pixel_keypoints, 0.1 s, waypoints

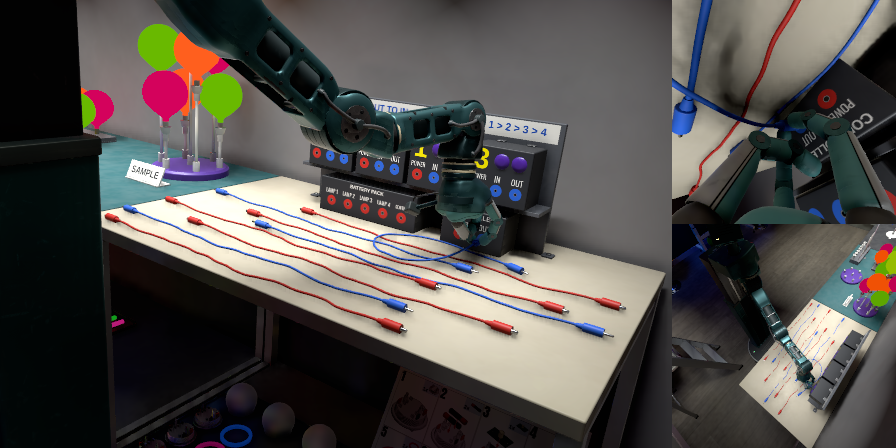R 266 33 1102, 36 70 61, 49 -70 52, 21, tips 0 30 106, 12 7 151, -11 6 149. Base. Camera 367, 8 -95 -29

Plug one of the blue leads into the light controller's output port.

R623456499635535501642515499t500500500i477487484m522487483
